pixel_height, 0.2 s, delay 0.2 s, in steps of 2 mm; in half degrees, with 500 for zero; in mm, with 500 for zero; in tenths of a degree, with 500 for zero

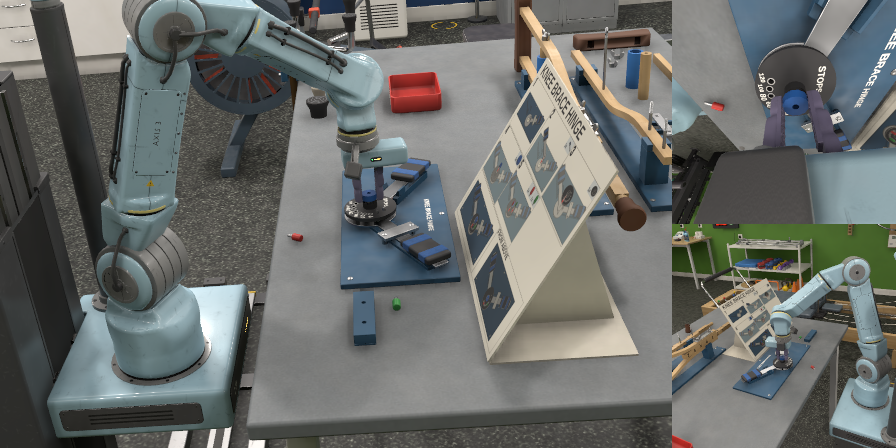R -15 668 1362, -1 100 0, 99 1 11, 23. Base. Camera 1527, -4 47 88, 100 9 0

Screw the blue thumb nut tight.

R363191429499589501490 B500500500
